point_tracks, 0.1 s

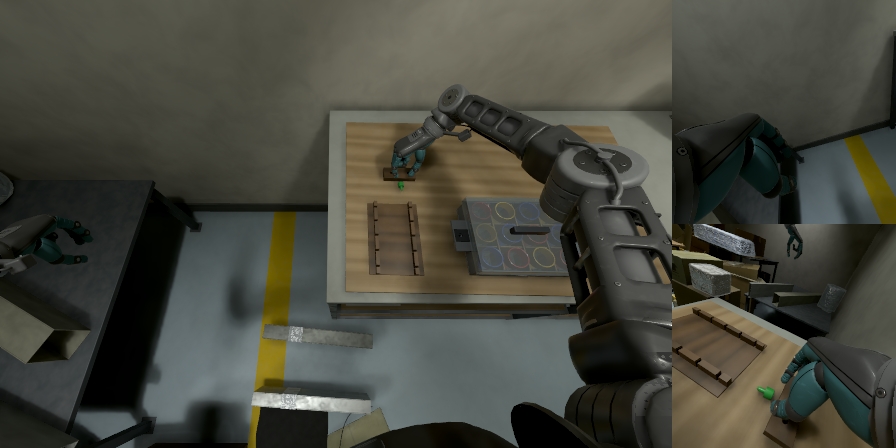R 208 -154 770, 3 63 77, -99 9 -4, 17, tips 15 25 125, 15 69 125, 7 44 74, -10 40 66. L -525 51 521, 0 41 91, 33 86 -38, 27, tips 15 -26 124, 23 -68 125, 6 -68 125, -10 -40 66. Base. Camera 698, 0 -40 -91
0: (411.4, 136.9, 0.678)
1: (409.1, 171.7, 0.771)
2: (397.3, 172.7, 0.770)
3: (0.015, 0.025, 0.125)
4: (0.015, 0.069, 0.125)
5: (0.007, 0.044, 0.074)
6: (-0.010, 0.040, 0.066)
10: (12.1, 224.2, 0.412)
11: (79.4, 258.1, 0.512)
12: (80.8, 237.4, 0.530)
13: (0.015, -0.026, 0.124)
14: (0.023, -0.068, 0.125)
15: (0.006, -0.068, 0.125)
16: (-0.010, -0.040, 0.066)
base: (0.000, 0.000, 0.000)

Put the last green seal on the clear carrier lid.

0: (410.7, 140.8, 0.681)
1: (407.9, 175.1, 0.775)
2: (397.2, 175.9, 0.773)
3: (0.015, 0.029, 0.124)
4: (0.015, 0.067, 0.125)
10: (12.0, 224.2, 0.411)
11: (79.3, 258.1, 0.512)
12: (80.7, 237.4, 0.530)
13: (0.015, -0.025, 0.124)
